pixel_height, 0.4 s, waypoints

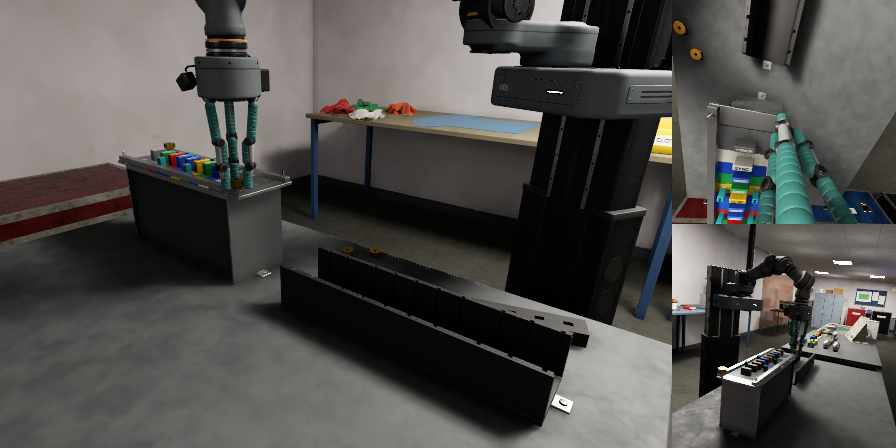R -169 199 719, 0 100 0, 31 0 -95, 27. Base. Camera 408, 1 36 93, 100 -2 0

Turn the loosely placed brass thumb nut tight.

R236179209500444499503 B500500500
